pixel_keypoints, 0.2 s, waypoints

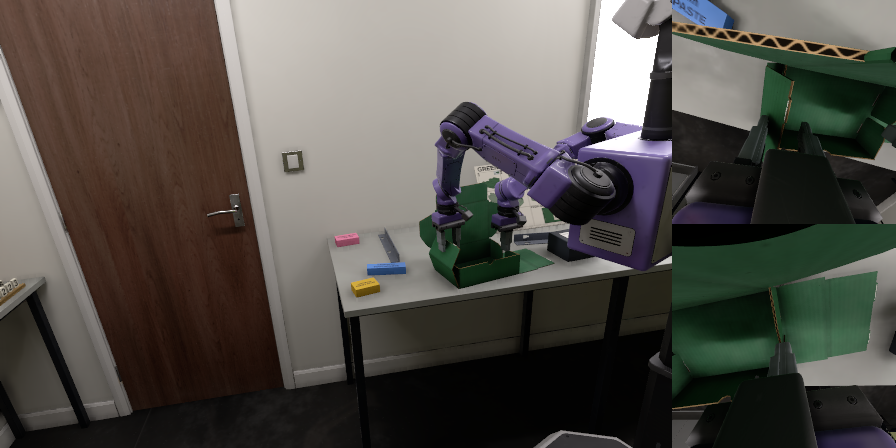R 599 80 1397, 9 93 35, 96 -18 23, 0. L 382 73 1333, 14 92 36, 95 -23 22, 44. Base. Camera 695, -10 -93 -35

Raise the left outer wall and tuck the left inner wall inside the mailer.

R669491505665538505670536505 L609496510623536511609546516 B500500500
